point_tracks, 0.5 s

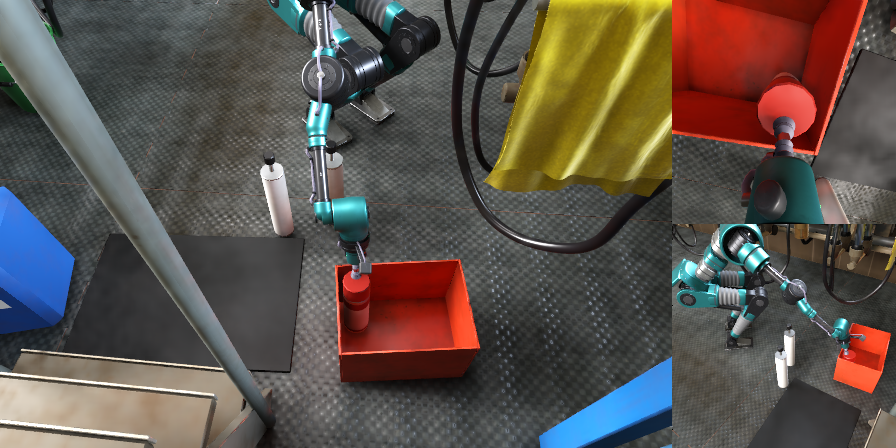R 48 125 1080, 7 80 59, -89 31 -32, 40. Camera 1155, -3 -58 -82
0: (353.0, 236.1, 1.008)
1: (366.6, 271.7, 1.089)
2: (344.1, 280.7, 1.070)

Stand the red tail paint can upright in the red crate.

0: (352.8, 229.7, 1.001)
1: (366.7, 266.9, 1.080)
2: (344.0, 275.7, 1.060)
